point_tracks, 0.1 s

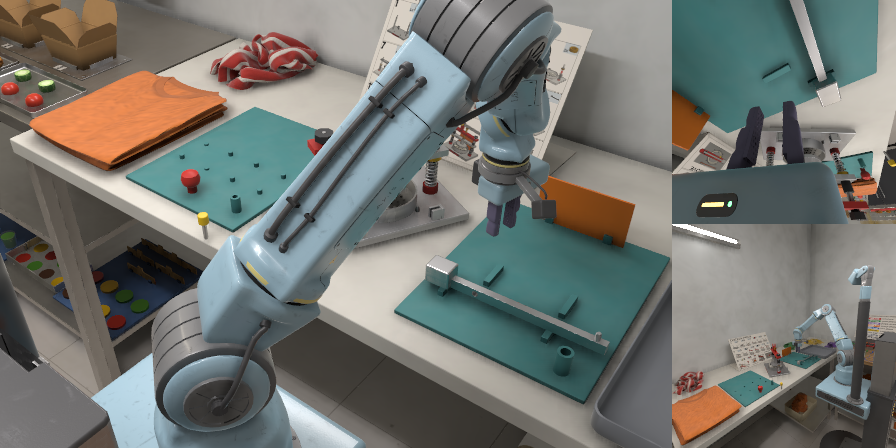R 232 2 1034, 1 81 58, -80 36 -48, 24. Base. Camera 1580, -2 -81 -59
0: (505.2, 152.5, 0.964)
1: (505.2, 219.1, 1.044)
2: (484.2, 230.0, 1.023)
base: (0.000, 0.000, 0.000)

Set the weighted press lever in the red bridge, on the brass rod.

0: (517.7, 171.5, 0.956)
1: (513.6, 235.4, 1.040)
2: (498.4, 249.7, 1.013)
